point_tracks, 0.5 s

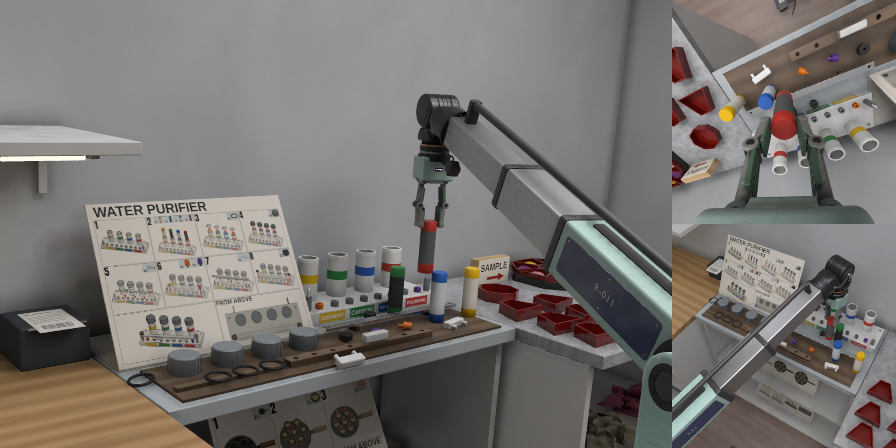R 197 -8 1641, -6 98 17, -94 0 -33, 33. Base. Camera 495, 6 -98 -17
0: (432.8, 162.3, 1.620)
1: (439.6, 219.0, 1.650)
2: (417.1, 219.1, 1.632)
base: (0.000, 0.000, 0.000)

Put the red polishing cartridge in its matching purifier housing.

0: (408.6, 148.2, 1.771)
1: (408.9, 200.4, 1.795)
2: (400.8, 200.4, 1.788)
